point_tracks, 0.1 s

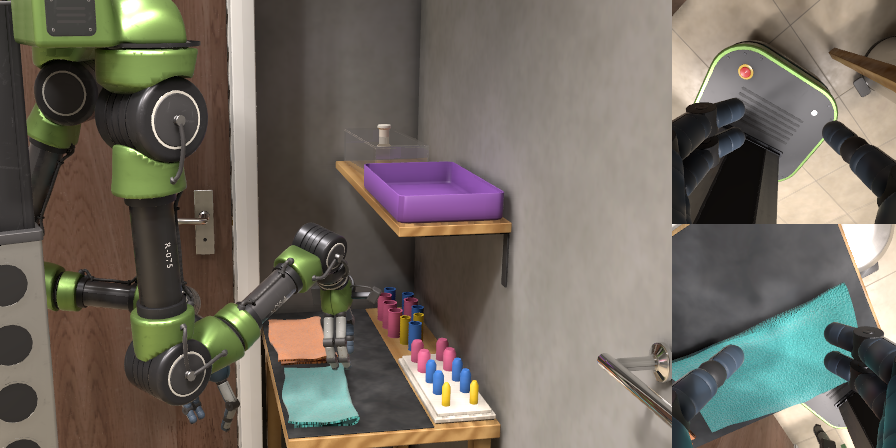R 17 242 1624, 13 97 21, -23 23 -94, 57, tips 0 -38 145, 12 37 146, -12 37 146. L -244 378 1691, 0 97 24, 83 14 -54, 56, tips 0 37 145, 12 -36 147, -12 -36 146. Base. Camera 1480, 0 -97 -24
0: (335.5, 291.5, 1.599)
1: (348.4, 345.1, 1.661)
2: (339.2, 360.7, 1.587)
3: (0.000, -0.038, 0.145)
4: (0.012, 0.037, 0.146)
5: (-0.012, 0.037, 0.146)
10: (207.5, 360.1, 1.661)
11: (224.5, 422.6, 1.670)
12: (195.2, 412.6, 1.711)
13: (0.000, 0.037, 0.145)
14: (0.012, -0.036, 0.147)
15: (-0.012, -0.036, 0.146)
base: (0.000, 0.000, 0.000)

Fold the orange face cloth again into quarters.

0: (335.5, 291.5, 1.599)
1: (348.4, 345.1, 1.660)
2: (339.1, 360.8, 1.587)
4: (0.012, 0.036, 0.146)
5: (-0.012, 0.036, 0.146)
10: (207.4, 360.1, 1.662)
11: (224.4, 422.6, 1.670)
12: (195.1, 412.6, 1.711)
base: (0.000, 0.001, 0.004)
